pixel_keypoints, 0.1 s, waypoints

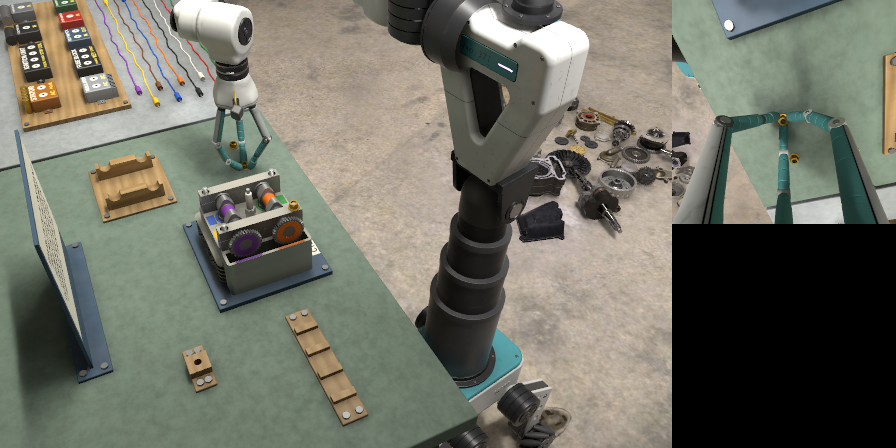R -189 -126 1269, 0 74 68, -94 -24 26, 12, tips 0 -14 200, 10 5 200, -11 6 200. Camera 777, 0 -74 -68

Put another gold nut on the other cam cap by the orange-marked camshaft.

R401332500411409501403406499t500511496i486493494m513493494
